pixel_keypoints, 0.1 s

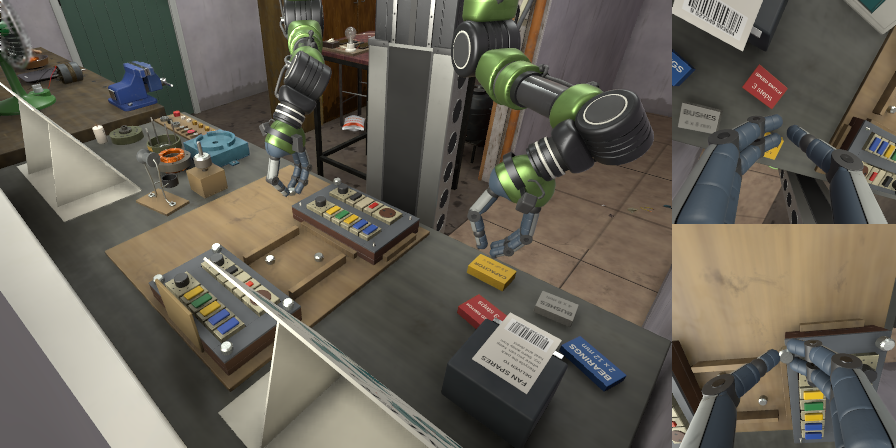R -100 -79 904, 2 81 59, 69 -43 58, 8, tips 0 -13 145, 12 12 146, -12 13 147. L 253 32 674, -21 82 53, -90 -37 22, 5, tips 0 12 146, 12 -10 147, -12 -10 147. Base. Camera 558, -3 -81 -59

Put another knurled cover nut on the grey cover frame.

R458366505460445508466440503t500505498i500496499m500495498 L686431500644522501661533499t500500500i500500500m500500499 B500500500
